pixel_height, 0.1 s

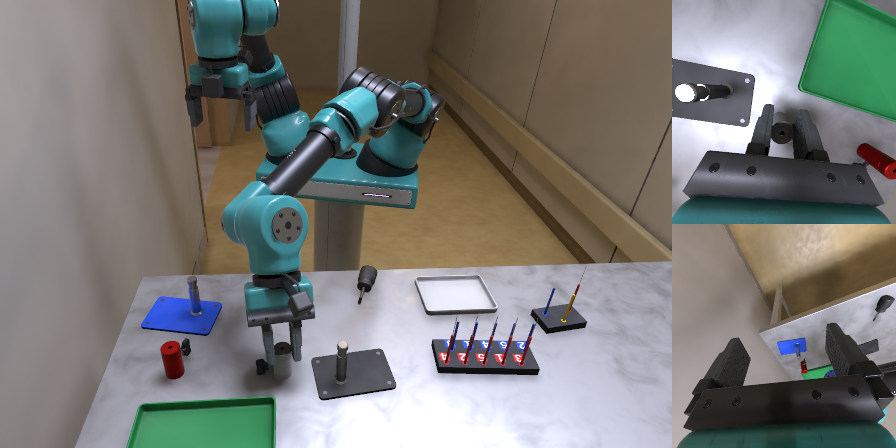R -203 318 869, 0 100 0, 99 0 -13, 94. L -58 530 490, 10 89 -44, -97 0 -23, 26. Camera 589, 2 53 85, 100 -4 0

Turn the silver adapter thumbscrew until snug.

R227123265502505493460 L282345071500504500474
